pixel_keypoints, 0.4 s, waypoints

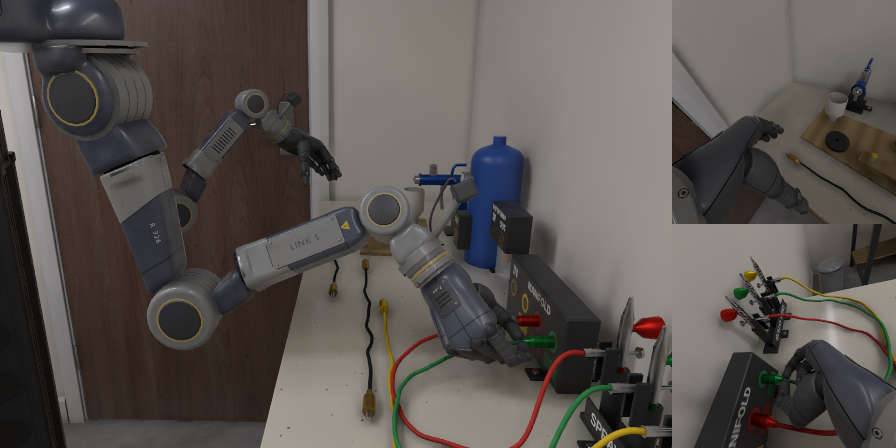R 233 150 642, 81 51 28, -8 57 -81, 0, tips 17 40 106, 18 57 108, 7 45 63, -10 42 56, -22 42 51. L -35 -113 1260, 37 93 -3, -62 23 -75, 96, tips 15 12 123, 21 -106 124, 4 -106 125, -13 -107 122, -28 -104 102. Base. Camera 1179, 0 -96 -29

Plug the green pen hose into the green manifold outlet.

R624606502694663506698685501t506527476i508470474m500500500r500499501l501499501 L467361500470435500500424500 B500499500
